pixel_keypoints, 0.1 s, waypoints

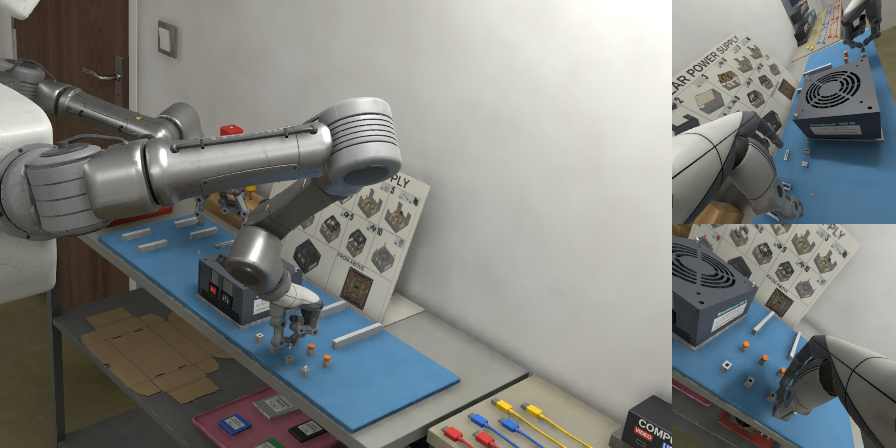R -82 213 1640, -9 91 40, 75 -20 63, 0, tips 18 42 122, 19 60 124, 7 47 72, -11 45 65. L -243 1 1954, -9 91 40, -98 -14 10, 54, tips 11 -3 134, 16 -99 135, 7 -47 80, -11 -44 71. Base. Camera 922, 9 -91 -41

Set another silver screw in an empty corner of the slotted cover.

R444552508435642508443638508t500504498i500495498m500500499r500501498 L388421501371496500402503501t500500500i500500500m500500500r500500499 B500500500
